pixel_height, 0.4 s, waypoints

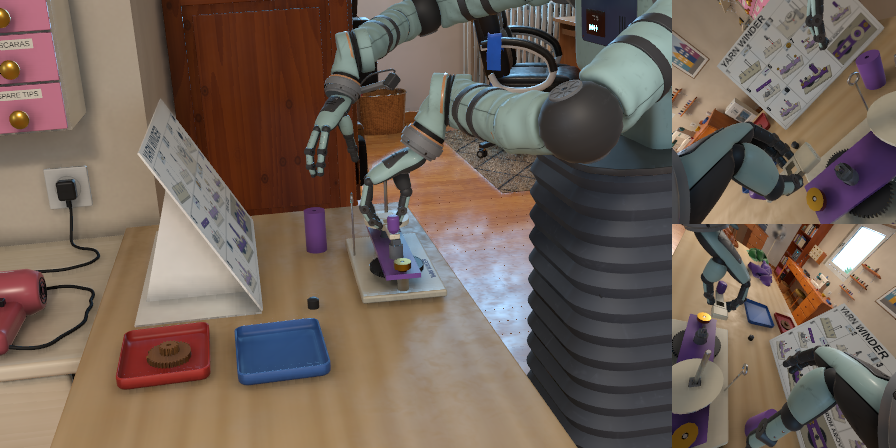R -20 363 1326, 6 100 -5, -66 0 -76, 81, tips 13 -10 103, 20 88 104, 5 89 105. L 55 405 1142, 0 100 0, 99 0 16, 17, tips 13 -23 104, 20 -53 106, 5 -53 106. Base. Camera 529, -2 34 94, 100 6 0

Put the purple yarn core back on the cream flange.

R314188115505528505500t500500500i500500500m500500500 L392211123500500500485t501487496i499506498m500507498 B500500500
